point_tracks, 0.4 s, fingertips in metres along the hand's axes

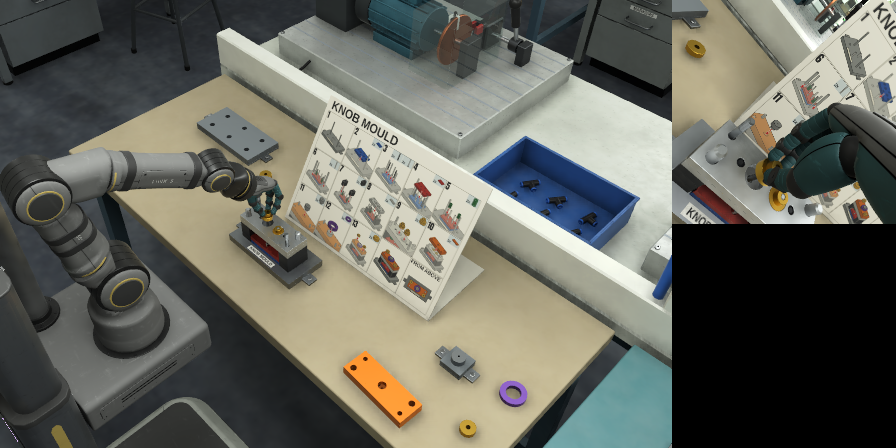R -148 -28 1475, 4 69 72, 71 -52 47, 8, tips 12 33 104, 18 52 107, 3 54 108. Base. Camera 1151, 0 -70 -71
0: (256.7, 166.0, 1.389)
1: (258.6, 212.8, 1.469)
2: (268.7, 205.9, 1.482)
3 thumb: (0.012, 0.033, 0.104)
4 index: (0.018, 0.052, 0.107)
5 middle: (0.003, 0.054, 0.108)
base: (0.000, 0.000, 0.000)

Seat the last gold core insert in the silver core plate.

0: (253.9, 166.8, 1.390)
1: (259.5, 212.4, 1.472)
2: (266.8, 207.3, 1.481)
3 thumb: (0.013, 0.038, 0.103)
4 index: (0.018, 0.049, 0.106)
5 middle: (0.003, 0.051, 0.106)
